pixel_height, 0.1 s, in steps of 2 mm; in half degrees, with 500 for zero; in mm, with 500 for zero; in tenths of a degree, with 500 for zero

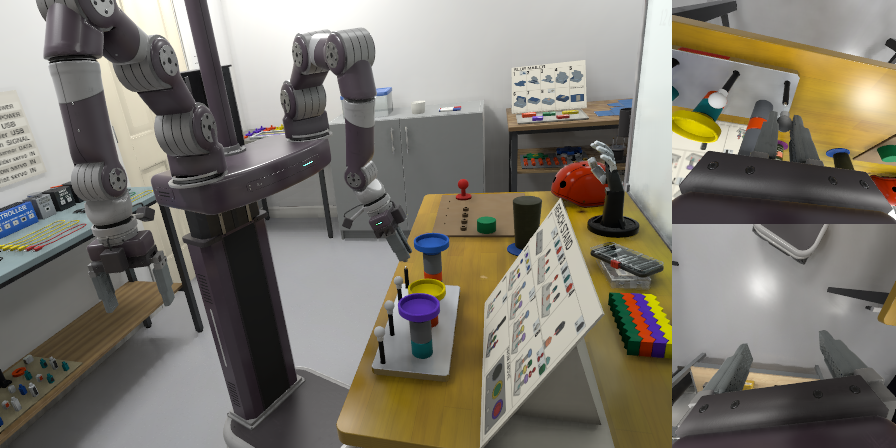R -405 383 712, 0 100 -1, 100 0 1, 94. L 102 507 1027, 37 92 -12, 30 0 95, 20. Base. Camera 1364, -5 37 93, 99 13 0

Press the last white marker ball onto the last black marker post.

R139299491 L403252428500500500480 B500500500
